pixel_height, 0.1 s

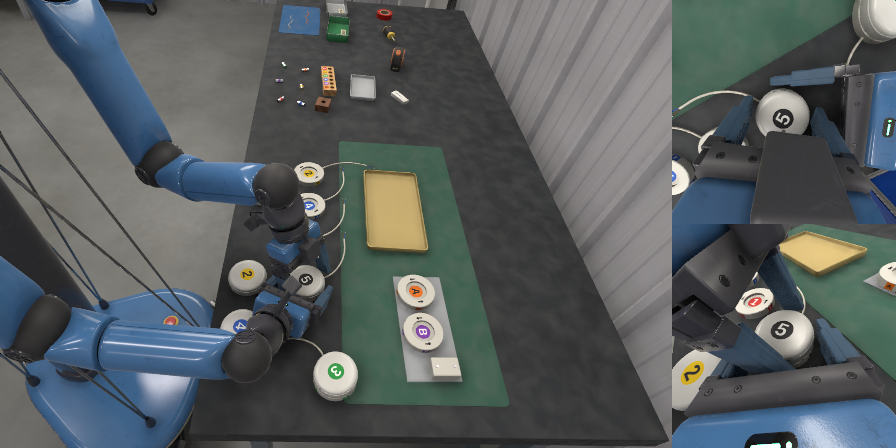R -5 711 450, 36 40 84, 92 0 -39, 87. L 1 699 451, 27 94 -21, -62 0 -79, 85. Camera 729, 6 76 65, 100 -8 0

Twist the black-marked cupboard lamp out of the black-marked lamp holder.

R303282029500500500500 L307277042500500500500
